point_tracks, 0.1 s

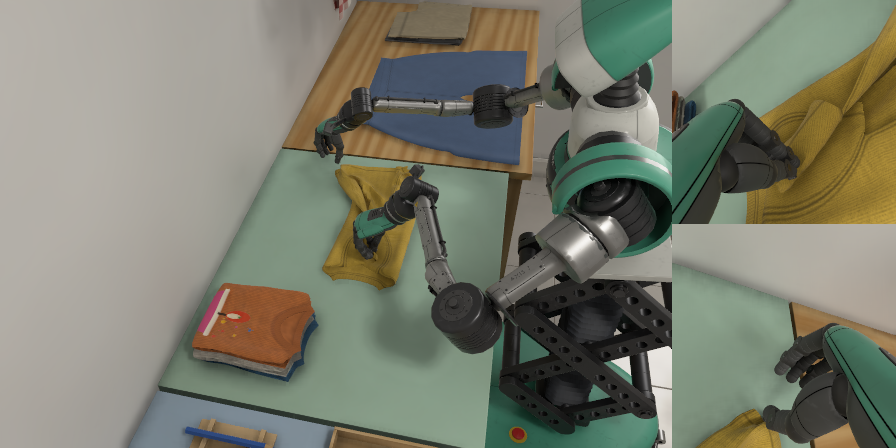R -14 -184 1688, 5 73 68, -73 -44 52, 33, tips 15 23 124, 21 71 126, 4 71 126, -13 71 122, -28 73 109. L 84 52 1449, 6 72 69, 97 13 -22, 0, tips 13 -43 125, 21 -49 125, 3 -51 127, -13 -47 122, -28 -49 109. Base. Camera 1067, -6 -73 -68
0: (327.0, 117.1, 1.607)
1: (336.9, 158.5, 1.674)
2: (322.5, 151.0, 1.702)
3: (0.015, 0.023, 0.124)
4: (0.021, 0.071, 0.126)
5: (0.004, 0.071, 0.126)
6: (-0.013, 0.071, 0.122)
7: (-0.028, 0.073, 0.109)
10: (370.3, 207.2, 1.366)
11: (375.6, 246.0, 1.447)
12: (367.1, 244.8, 1.451)
13: (0.013, -0.043, 0.125)
14: (0.021, -0.049, 0.125)
15: (0.003, -0.051, 0.127)
16: (-0.013, -0.047, 0.122)
17: (-0.028, -0.049, 0.109)
base: (0.000, 0.000, 0.000)

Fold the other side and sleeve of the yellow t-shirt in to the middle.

0: (326.0, 112.2, 1.595)
1: (335.6, 154.3, 1.662)
2: (322.1, 146.2, 1.692)
5: (0.004, 0.072, 0.125)
7: (-0.027, 0.073, 0.109)
10: (370.3, 207.3, 1.366)
11: (375.6, 246.1, 1.447)
12: (367.1, 244.9, 1.451)
13: (0.017, -0.064, 0.118)
14: (0.020, -0.042, 0.122)
15: (0.004, -0.044, 0.123)
